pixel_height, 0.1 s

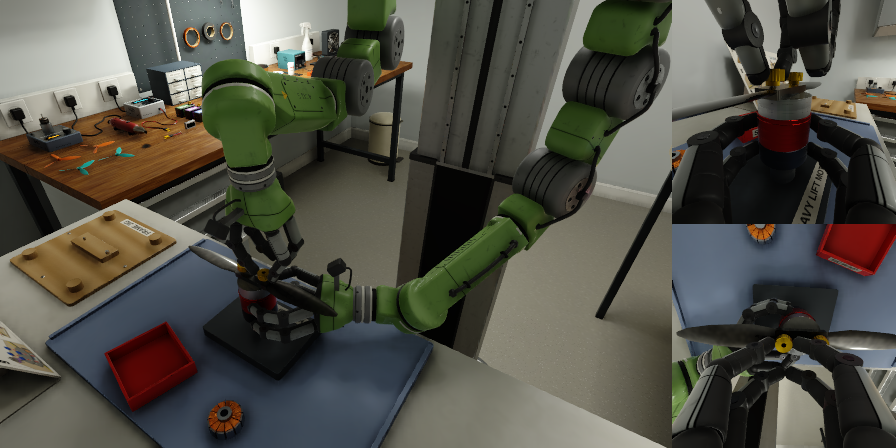R -101 386 468, 4 100 7, -88 0 47, 18, tips 19 -17 147, 18 18 147, -18 8 143, -18 -7 144. L -121 463 464, -100 0 5, 5 0 100, 49, tips 18 32 146, 18 -33 146, -18 -34 146, -18 33 146. Base. Camera 549, 0 56 83, 100 0 0

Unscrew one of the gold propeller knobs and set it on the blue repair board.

R273265162500553500505t500497499i500503500m500502500r500498500 L262300086500500500485t500466486i500547478m500548478r500454480 B500500500
